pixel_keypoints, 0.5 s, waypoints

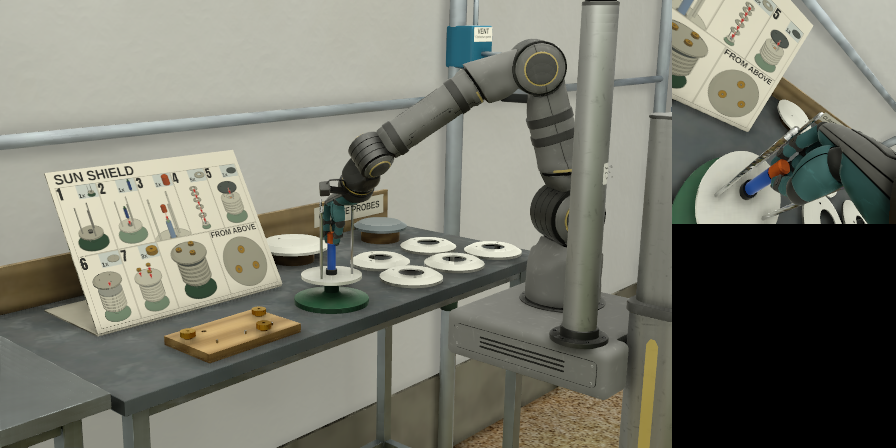R -5 29 1639, -10 95 28, -33 -30 90, 1, tips 9 33 103, 19 51 106, 3 42 104. Base. Camera 1355, 0 -98 -22

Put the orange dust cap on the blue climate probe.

R503438500498532502495528499t506521490i498480492m501495497 B500500500
